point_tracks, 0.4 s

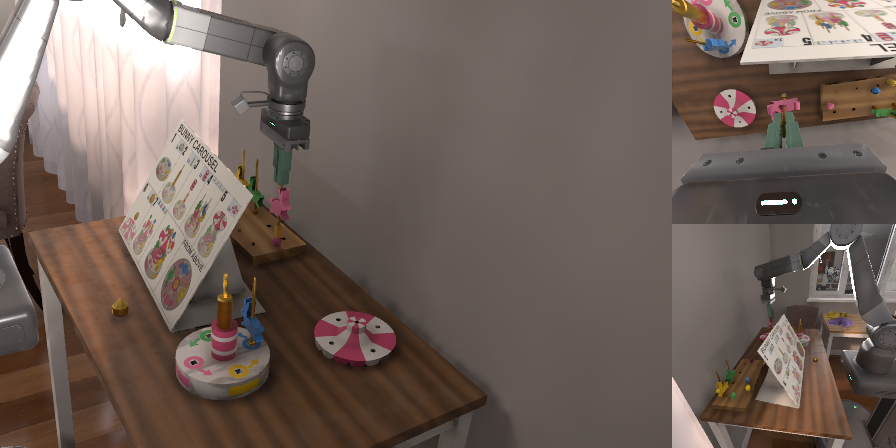R -103 -89 1262, -10 89 45, -51 -44 74, 5. Base. Camera 1570, 10 -89 -45
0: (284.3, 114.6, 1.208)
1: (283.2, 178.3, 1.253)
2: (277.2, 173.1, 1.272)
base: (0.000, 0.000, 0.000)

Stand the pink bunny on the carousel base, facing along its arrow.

0: (285.8, 119.3, 1.102)
1: (283.5, 188.2, 1.148)
2: (278.4, 183.5, 1.163)
